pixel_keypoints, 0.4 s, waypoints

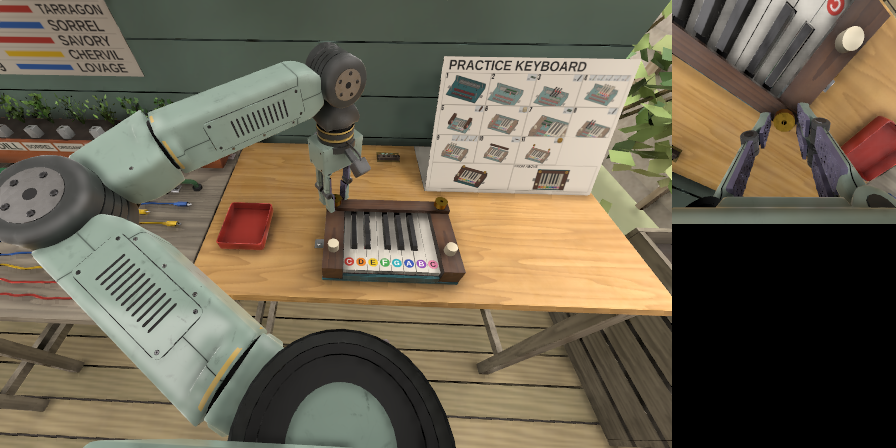R -1 -61 575, 0 62 79, -82 45 -35, 33. Base. Camera 494, 0 -62 -78

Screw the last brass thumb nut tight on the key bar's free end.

R498375471517436488481462462 B500500500
